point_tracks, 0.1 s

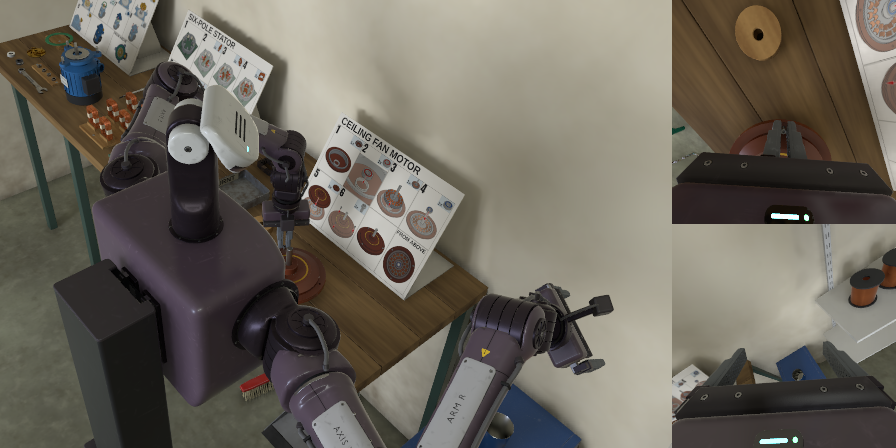R 391 169 1119, 61 14 78, 32 86 -40, 110. L -129 45 1737, -9 74 67, 98 -4 18, 8. Base. Camera 1266, 9 -74 -67
0: (550.5, 326.4, 1.025)
1: (559.4, 291.9, 1.145)
2: (596.9, 366.0, 1.093)
10: (285.3, 204.7, 1.657)
11: (288.8, 240.8, 1.739)
12: (277.7, 241.3, 1.734)
base: (0.000, 0.000, 0.000)

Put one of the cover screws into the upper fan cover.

0: (550.6, 326.3, 1.025)
1: (559.4, 291.9, 1.145)
2: (597.0, 365.9, 1.093)
10: (285.4, 204.6, 1.657)
11: (287.4, 240.6, 1.739)
12: (279.5, 241.0, 1.735)
